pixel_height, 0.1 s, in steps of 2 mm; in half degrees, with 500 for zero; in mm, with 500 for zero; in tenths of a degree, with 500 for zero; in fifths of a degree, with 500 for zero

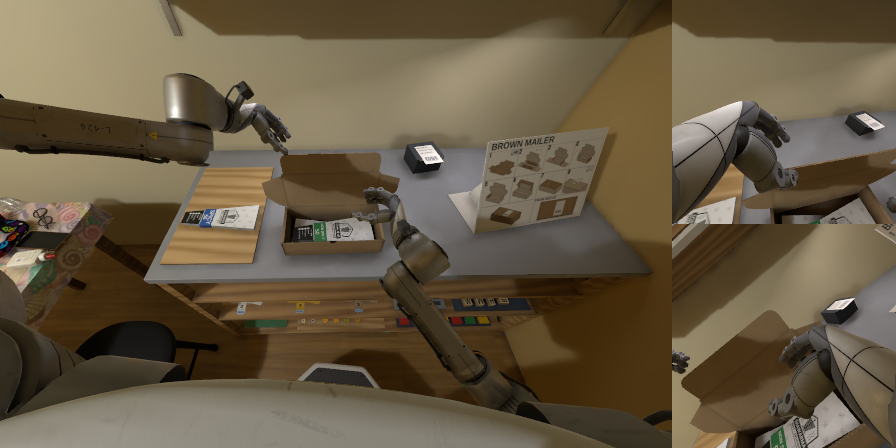R 71 480 432, -82 29 49, 51 -2 86, 60, tips 12 13 134, 25 89 135, 6 89 136, -12 89 131. L -134 357 534, 57 82 7, 14 -1 -99, 45, tips 14 -20 134, 25 -81 135, 6 -82 135, -11 -82 131. Base. Head 5 53. Camera 1491, 0 80 60, 100 0 0

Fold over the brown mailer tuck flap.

R350201506505511510502t500499500i500501500m500501500r500500500 L300136565501507500499t500500500i500501500m500500500r500500500 B500500500 E501500
